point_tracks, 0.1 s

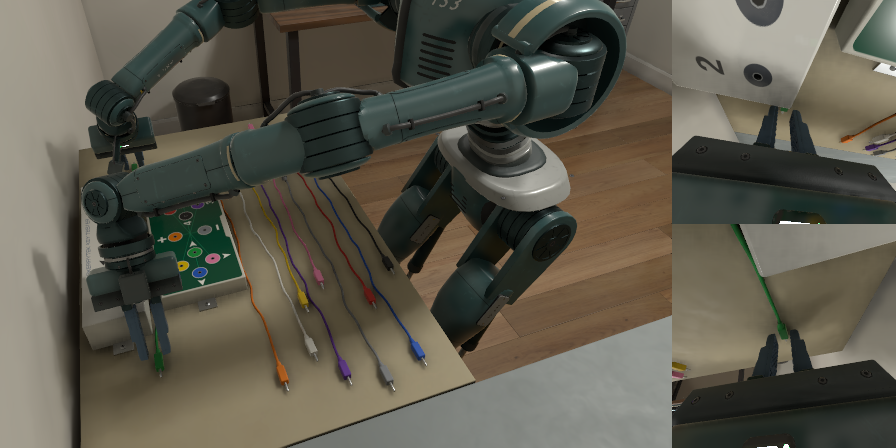R -415 -127 1113, -16 37 92, -94 22 -25, 18. L -248 168 743, 18 96 19, 94 -23 26, 18. Base. Camera 634, -1 -77 -64
0: (119.8, 130.0, 1.003)
1: (141.5, 159.2, 1.118)
2: (122.0, 162.8, 1.108)
10: (130.6, 262.2, 0.720)
11: (167.2, 341.9, 0.748)
12: (138.5, 349.9, 0.738)
base: (0.000, 0.000, 0.000)

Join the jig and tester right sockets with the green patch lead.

0: (121.3, 134.8, 1.009)
1: (142.6, 163.3, 1.124)
2: (123.2, 166.9, 1.114)
10: (133.7, 270.8, 0.731)
11: (169.6, 349.2, 0.758)
12: (141.3, 357.1, 0.748)
